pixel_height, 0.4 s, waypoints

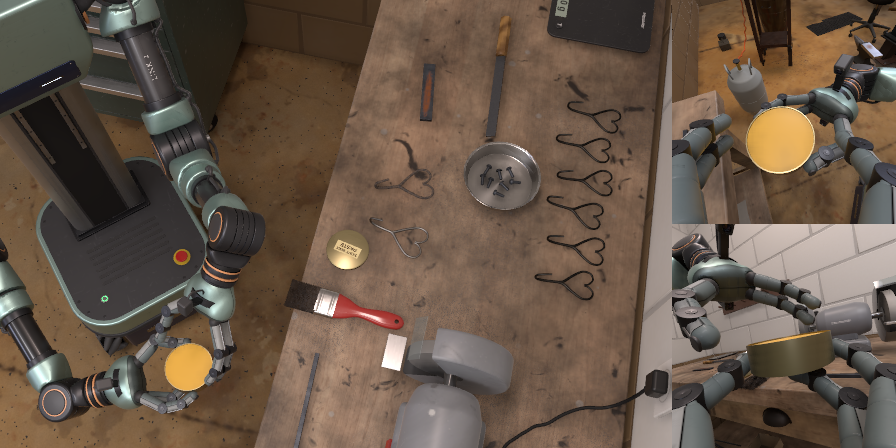R -273 1287 315, 94 -28 18, 22 14 -96, 51, tips 0 -38 145, 12 51 146, -12 10 141. L -263 1240 323, -39 64 -66, -80 11 59, 102, tips 0 60 146, 12 -59 147, -12 -59 147. Camera 1386, -2 91 41, 100 2 0

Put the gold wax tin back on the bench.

R186365100500500500485t500524494i500467496m500500500 L185362126500500500501t500500500i500500500m500500500
